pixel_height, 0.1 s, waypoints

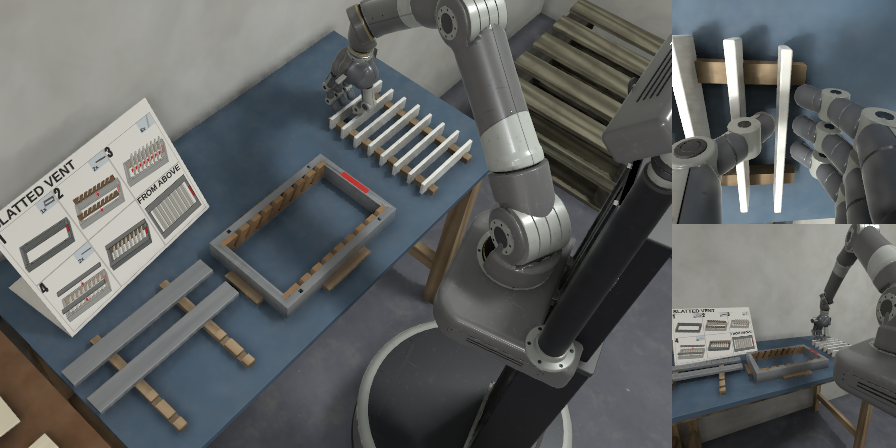R 111 1341 1332, -7 100 7, -74 -10 66, 15, tips 0 -21 176, 30 18 178, 0 18 178, -30 18 178. Camera 1392, 5 81 58, 100 -6 0

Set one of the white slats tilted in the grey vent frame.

R348103049500500500499t500500501i500499500m500499500r500500500
